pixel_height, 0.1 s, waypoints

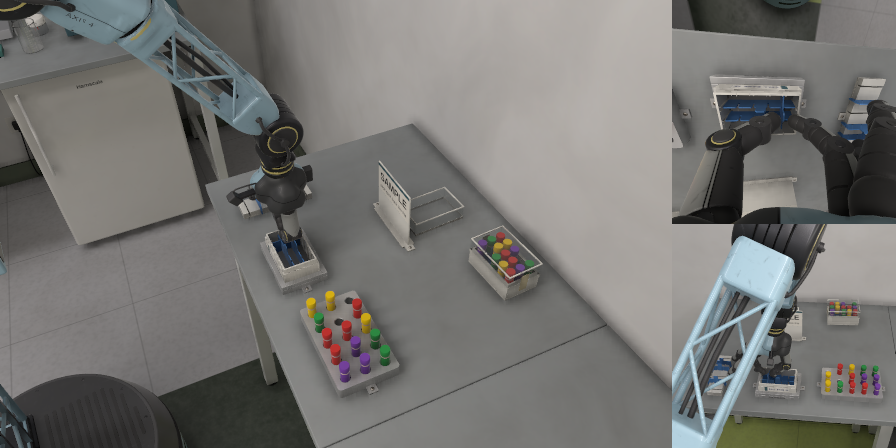R -150 832 883, -5 99 13, -40 -14 91, 8, tips 0 -16 176, 30 112 167, 0 15 178, -30 111 167. Base. Camera 910, -4 68 73, 100 5 0

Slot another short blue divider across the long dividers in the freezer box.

R283227079500500500499t500499499i500512491m500500499r500512491
